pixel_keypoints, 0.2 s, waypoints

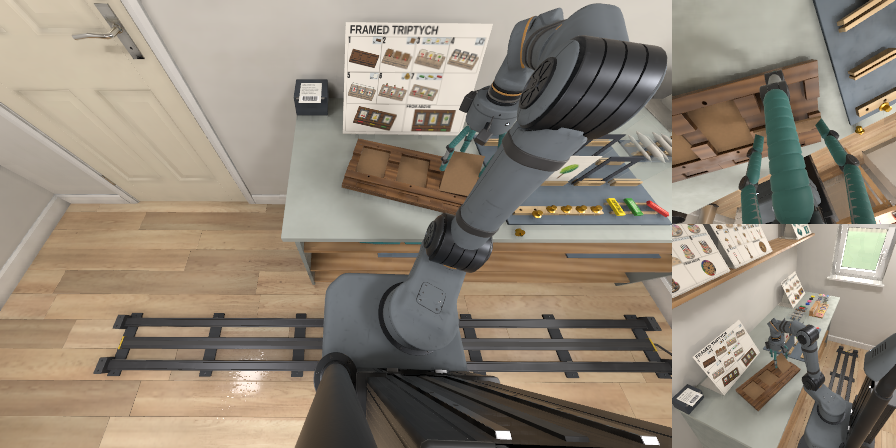R 370 -176 655, 6 49 87, 97 -22 5, 105. Base. Camera 565, 0 -47 -89

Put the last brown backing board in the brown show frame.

R645359509604416507641405511 B500500500
